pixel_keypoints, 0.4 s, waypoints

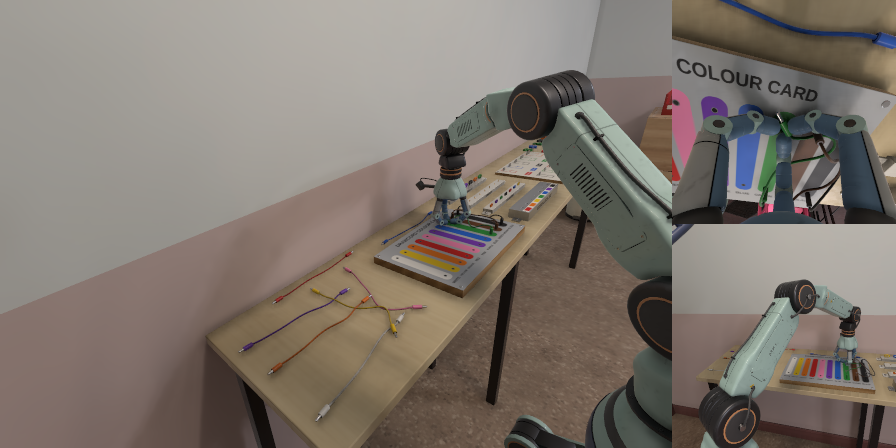R 346 -2 1049, 10 90 42, 87 -28 40, 11, tips 0 -13 132, 13 7 132, -11 6 133. Base. Camera 495, -9 -90 -42

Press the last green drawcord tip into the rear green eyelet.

R612443501608499503613497499t500504498i493497497m505497497 B500500500
